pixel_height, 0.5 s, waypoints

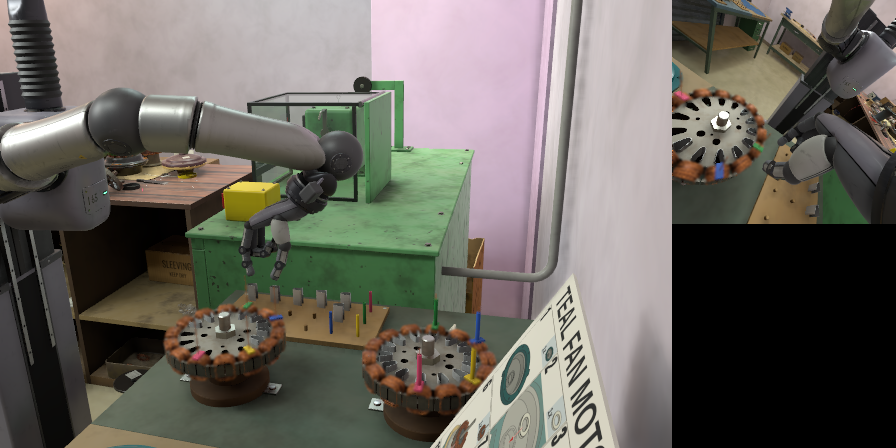R -117 322 785, -12 96 -23, -93 -3 35, 15, tips 13 20 105, 13 59 105, 5 37 62, -8 34 55. Base. Camera 449, -1 31 95, 100 3 0

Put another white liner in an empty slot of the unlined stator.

R306276096509362499500t500500499i500500500m500500500r500500499 B500500500
